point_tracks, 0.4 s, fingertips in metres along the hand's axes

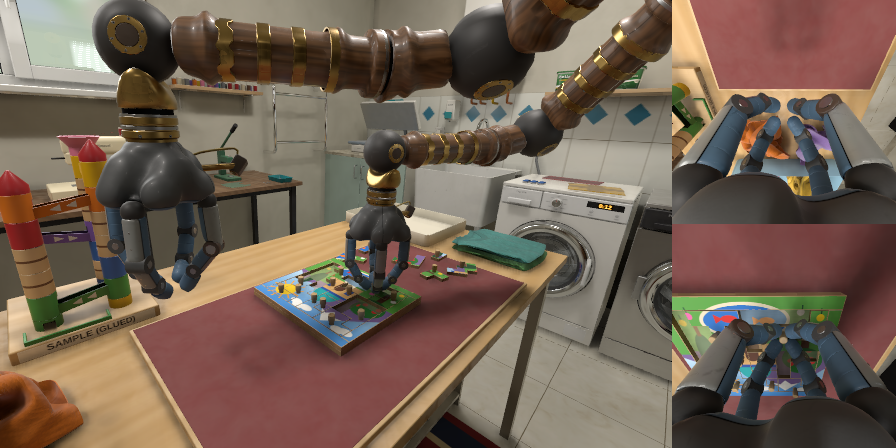R 86 128 714, -3 95 30, -2 30 -95, 14, tips 0 -18 179, 16 0 178, 0 16 178, -17 0 178. L -221 73 437, -3 95 30, 100 3 0, 22, tips 0 20 179, 21 0 179, 0 -21 179, -21 0 179. Camera 388, 3 -95 -30
0: (377.8, 229.8, 0.678)
1: (373.2, 277.8, 0.731)
2: (374.7, 285.2, 0.698)
3 thumb: (0.000, -0.018, 0.179)
4 index: (0.016, 0.000, 0.178)
5 middle: (0.000, 0.016, 0.178)
6 ring: (-0.017, 0.000, 0.178)
10: (158.5, 189.4, 0.401)
11: (186.1, 277.5, 0.437)
12: (155.1, 276.6, 0.437)
13 thumb: (0.000, 0.020, 0.179)
14 index: (0.021, 0.000, 0.179)
15 middle: (0.000, -0.021, 0.179)
16 ring: (-0.021, 0.000, 0.179)

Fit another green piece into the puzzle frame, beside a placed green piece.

0: (381.1, 218.5, 0.675)
1: (376.9, 266.6, 0.732)
2: (377.8, 275.3, 0.691)
3 thumb: (0.000, -0.022, 0.179)
4 index: (0.021, 0.000, 0.178)
5 middle: (0.000, 0.021, 0.178)
6 ring: (-0.021, 0.000, 0.178)
10: (158.6, 189.2, 0.401)
11: (186.1, 277.4, 0.437)
12: (155.5, 276.5, 0.437)
13 thumb: (0.000, 0.020, 0.178)
